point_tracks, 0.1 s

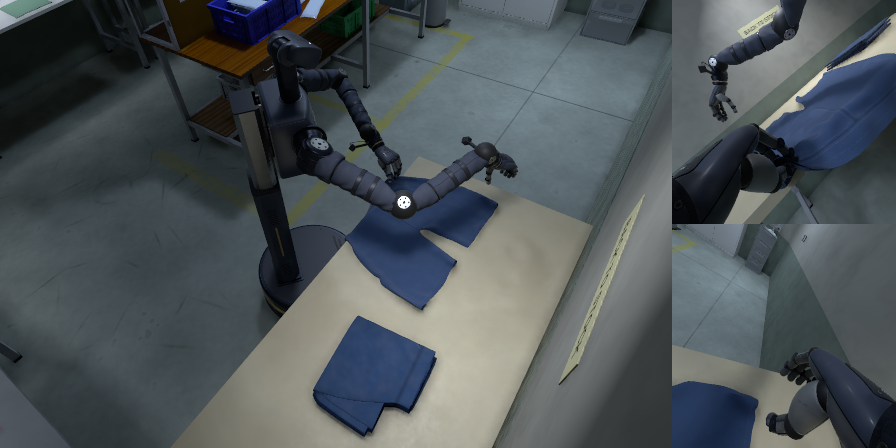R 582 -173 1609, 13 59 80, 83 -51 24, 56, tips 15 11 124, 21 82 125, 4 82 125, -12 83 122, -27 85 109. L 233 -191 1857, 33 86 39, -43 -23 87, 0, tips 20 -46 122, 31 -56 126, 4 -51 125, -13 -47 122, -27 -49 109. Base. Camera 2147, -7 -63 -77
0: (500.7, 151.7, 1.513)
1: (487.5, 180.5, 1.600)
2: (502.9, 170.4, 1.618)
3: (0.015, 0.011, 0.124)
4: (0.021, 0.082, 0.125)
5: (0.004, 0.082, 0.125)
6: (-0.012, 0.083, 0.122)
7: (-0.027, 0.085, 0.109)
10: (382.3, 151.0, 1.810)
11: (389.2, 177.1, 1.865)
12: (391.8, 177.7, 1.848)
13: (0.020, -0.046, 0.122)
14: (0.031, -0.056, 0.126)
15: (0.004, -0.051, 0.125)
16: (-0.013, -0.047, 0.122)
17: (-0.027, -0.049, 0.109)
base: (0.000, 0.000, 0.000)

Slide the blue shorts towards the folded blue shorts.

0: (500.2, 155.0, 1.529)
1: (487.1, 183.8, 1.614)
2: (501.9, 173.5, 1.634)
7: (-0.027, 0.084, 0.109)
10: (382.3, 151.0, 1.810)
11: (389.2, 177.1, 1.866)
12: (391.8, 177.8, 1.848)
13: (0.019, -0.070, 0.109)
14: (0.020, -0.036, 0.118)
15: (0.005, -0.044, 0.121)
